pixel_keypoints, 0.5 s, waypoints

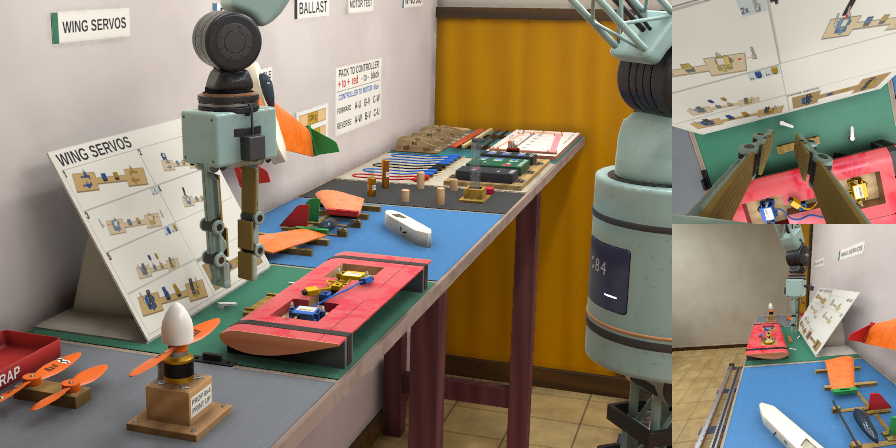R -154 65 1595, 1 97 22, 69 -17 71, 41. Base. Camera 504, 0 -97 -23

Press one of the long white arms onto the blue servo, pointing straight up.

R392467507377588507411575508 B500500500
